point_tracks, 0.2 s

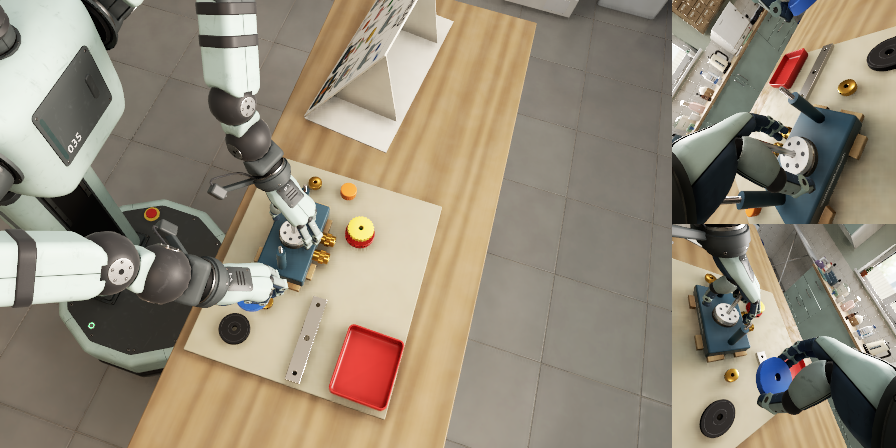R -127 104 810, -6 42 90, 97 -18 15, 48, tips 13 9 105, 20 69 105, 5 69 105, -8 36 47. L -77 10 955, -6 44 90, -78 -58 23, 66, tips 12 1 104, 20 -79 105, 5 -79 106, -9 -34 56. Base. Camera 936, 5 -43 -90
0: (243.9, 263.5, 0.701)
1: (228.9, 296.0, 0.805)
2: (273.3, 286.9, 0.815)
3: (0.013, 0.009, 0.105)
4: (0.020, 0.069, 0.105)
5: (0.005, 0.069, 0.105)
6: (-0.008, 0.036, 0.047)
10: (290.7, 195.8, 0.847)
11: (273.6, 214.5, 0.965)
12: (310.5, 242.6, 0.945)
13: (0.012, 0.001, 0.104)
14: (0.020, -0.079, 0.105)
15: (0.005, -0.079, 0.106)
16: (-0.009, -0.034, 0.056)
base: (0.000, 0.000, 0.000)

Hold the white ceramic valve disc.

0: (243.5, 263.6, 0.701)
1: (233.3, 295.0, 0.805)
2: (268.2, 288.0, 0.814)
3: (0.014, 0.027, 0.102)
4: (0.019, 0.060, 0.104)
5: (0.005, 0.059, 0.103)
10: (291.0, 197.7, 0.853)
11: (273.9, 215.9, 0.971)
12: (310.7, 243.9, 0.951)
14: (0.020, -0.078, 0.105)
15: (0.005, -0.078, 0.106)
16: (-0.009, -0.034, 0.055)
